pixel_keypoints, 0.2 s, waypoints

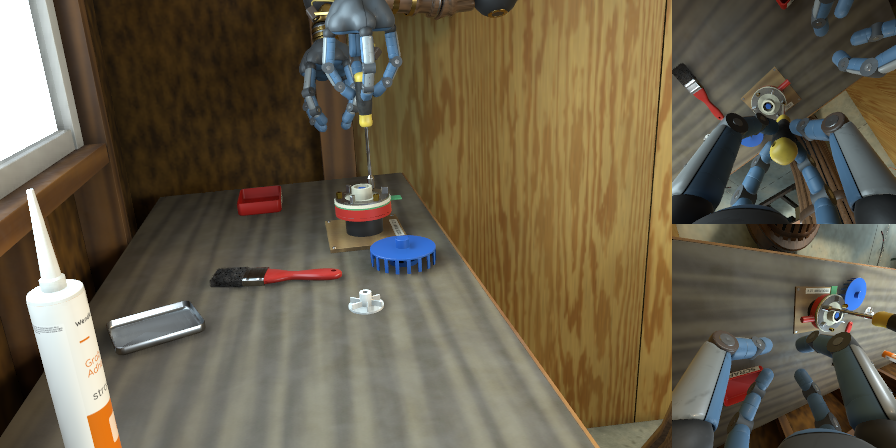R -4 -230 1417, 10 99 -11, -68 -1 -73, 53, tips 0 -36 178, 37 0 179, 0 36 179, -36 0 179. L 52 -257 1231, 7 94 34, -15 -33 93, 31, tips 0 25 178, 24 0 177, 0 -26 177, -24 0 177. Base. Camera 1383, -9 -94 -32

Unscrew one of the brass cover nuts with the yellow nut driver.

R492266500509347501485340498t500500500i500500500m500500500r500500500 L522202500524295502529302498t500502500i503500500m500497500r497500500 B500500500
